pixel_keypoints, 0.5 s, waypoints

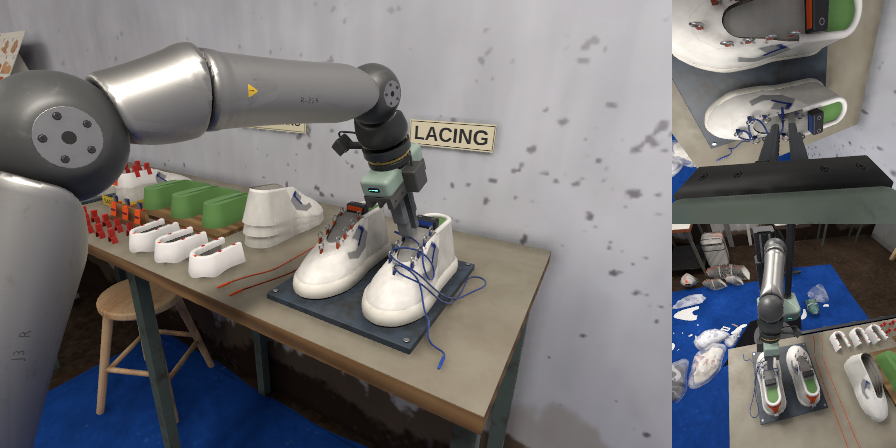R 118 2 657, 31 78 54, 54 -61 57, 12. Base. Camera 374, 0 -93 -36

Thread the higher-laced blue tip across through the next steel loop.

R536399518556502509564484510 B500500500
